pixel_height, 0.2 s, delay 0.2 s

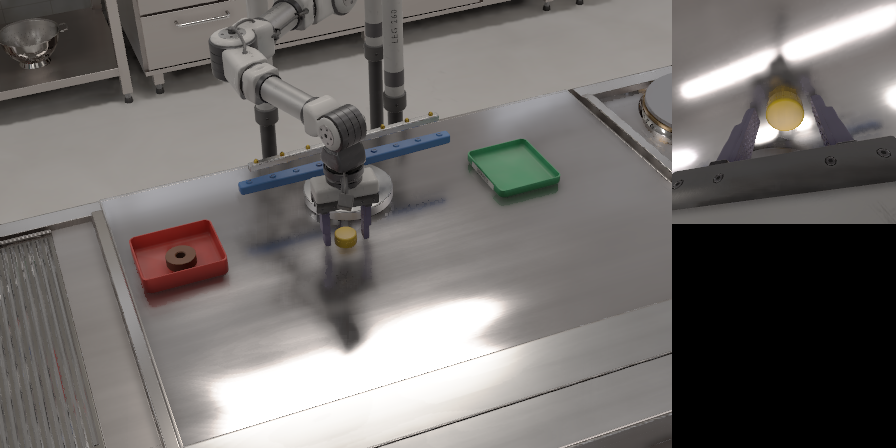R -31 1135 1486, -1 100 1, -97 -1 -26, 60. Camera 1152, -3 60 80, 100 4 0

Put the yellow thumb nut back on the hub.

R345233016500500500466
